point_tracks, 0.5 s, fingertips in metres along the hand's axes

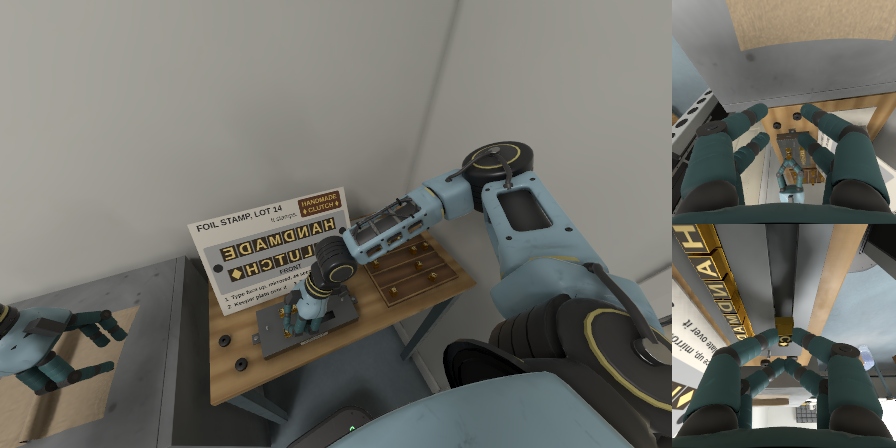R -96 232 526, -43 75 50, 39 65 -65, 8, tips 18 -11 130, 19 14 131, -19 5 128, -19 -5 128. L -407 225 389, 28 63 72, -22 -69 69, 33, tips 19 25 131, 19 -24 131, -19 -24 131, -19 24 131. Base. Head -28 45. Camera 1454, 0 -71 -71
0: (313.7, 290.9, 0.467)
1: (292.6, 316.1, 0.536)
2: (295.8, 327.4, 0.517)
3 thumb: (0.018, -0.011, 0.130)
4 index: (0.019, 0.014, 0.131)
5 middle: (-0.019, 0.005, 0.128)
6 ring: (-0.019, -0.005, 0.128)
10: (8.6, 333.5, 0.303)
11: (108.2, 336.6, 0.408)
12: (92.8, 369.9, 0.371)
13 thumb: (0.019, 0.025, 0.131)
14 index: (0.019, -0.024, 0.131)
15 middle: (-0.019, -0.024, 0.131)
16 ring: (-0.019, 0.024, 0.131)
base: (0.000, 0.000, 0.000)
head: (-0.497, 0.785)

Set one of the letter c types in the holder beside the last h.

0: (313.7, 293.1, 0.475)
1: (293.3, 318.8, 0.542)
2: (295.4, 326.8, 0.528)
3 thumb: (0.018, 0.008, 0.121)
4 index: (0.019, -0.018, 0.111)
5 middle: (-0.019, -0.017, 0.113)
6 ring: (-0.019, 0.018, 0.113)
10: (8.7, 333.4, 0.303)
11: (108.2, 336.6, 0.408)
12: (92.8, 369.8, 0.371)
13 thumb: (0.019, 0.024, 0.131)
